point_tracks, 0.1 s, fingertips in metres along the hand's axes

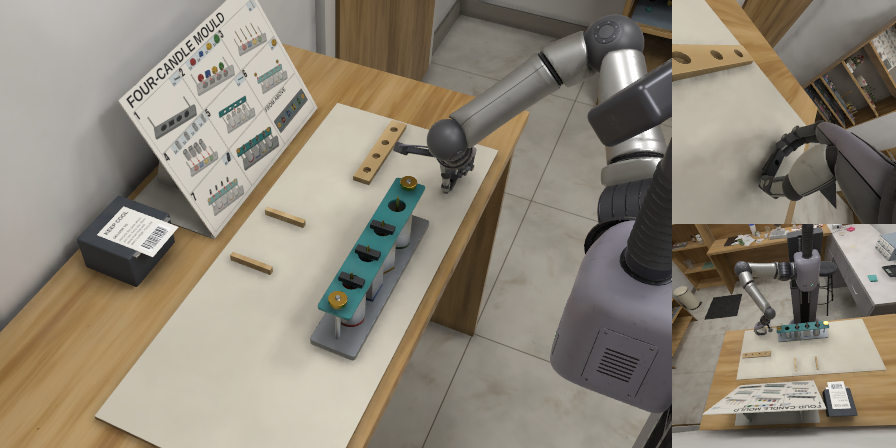R 221 -85 1519, 0 69 72, 46 -64 61, 38, tips 13 14 105, 20 65 106, 5 65 105, -8 34 55. Base. Camera 1063, 0 -69 -72
0: (457.5, 129.8, 1.432)
1: (444.9, 188.0, 1.501)
2: (456.3, 169.5, 1.536)
3 thumb: (0.013, 0.014, 0.105)
4 index: (0.020, 0.065, 0.106)
5 middle: (0.005, 0.065, 0.105)
6 ring: (-0.008, 0.034, 0.055)
base: (0.000, 0.000, 0.000)

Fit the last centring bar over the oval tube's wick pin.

0: (457.5, 129.8, 1.432)
1: (446.5, 185.4, 1.506)
2: (454.8, 171.9, 1.532)
3 thumb: (0.013, 0.016, 0.105)
4 index: (0.020, 0.064, 0.106)
5 middle: (0.005, 0.065, 0.104)
6 ring: (-0.008, 0.034, 0.056)
